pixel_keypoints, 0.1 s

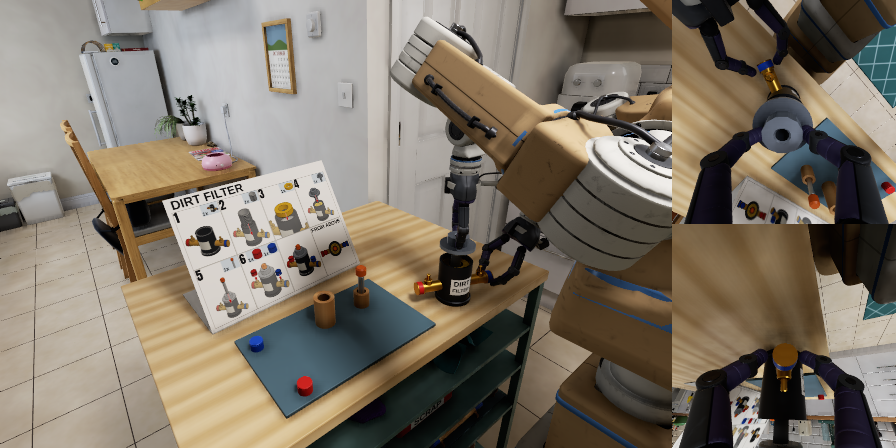R 358 117 878, -52 81 25, 21 41 -89, 36, tips 0 -27 146, 0 25 147. L 264 28 814, 5 90 43, -16 43 -89, 37, tips 0 25 145, 0 -28 146. Base. Camera 1362, -4 -90 -43

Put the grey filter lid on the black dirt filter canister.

R684511500645566495656581506t500505500i500494500 L624455511621538519618525502t500468485i500545477 B500500500
